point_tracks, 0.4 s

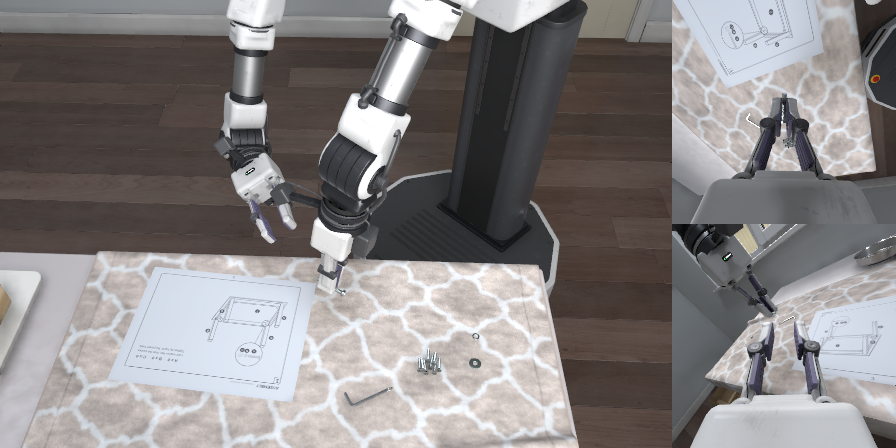R -92 2 999, 34 69 -64, -83 54 13, 26. L -8 80 927, -14 70 70, 50 -56 66, 4. Camera 1598, -2 -68 -74
0: (255.9, 175.1, 1.076)
1: (288.5, 216.4, 0.996)
2: (264.1, 232.4, 1.002)
10: (341.4, 220.6, 0.842)
11: (333.4, 273.4, 0.935)
12: (324.8, 283.9, 0.919)

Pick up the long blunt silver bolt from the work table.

0: (260.5, 178.6, 1.068)
1: (288.1, 217.8, 0.980)
2: (274.7, 239.1, 1.003)
10: (306.3, 205.2, 0.833)
11: (290.7, 260.7, 0.922)
12: (289.6, 271.2, 0.907)
